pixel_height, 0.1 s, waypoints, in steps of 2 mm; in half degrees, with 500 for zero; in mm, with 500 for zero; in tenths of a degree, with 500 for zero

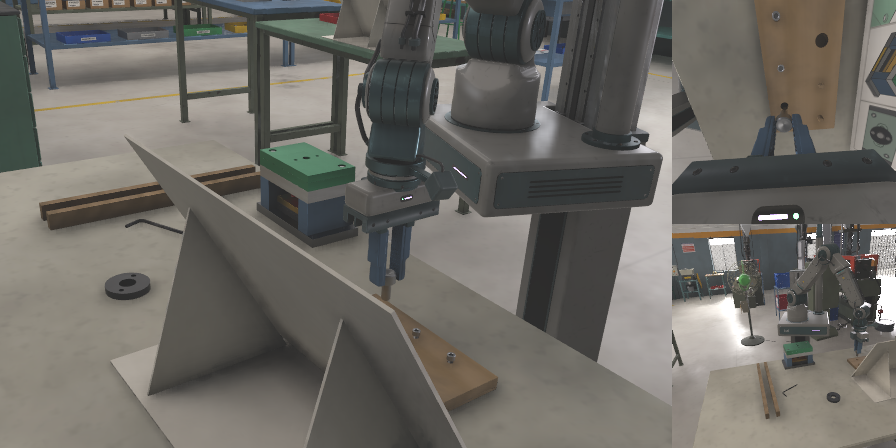R 77 397 761, 0 100 0, -82 0 -57, 21. Base. Camera 1294, 1 40 92, 100 -3 0

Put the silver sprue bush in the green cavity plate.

R380230471500501500479 B500500500
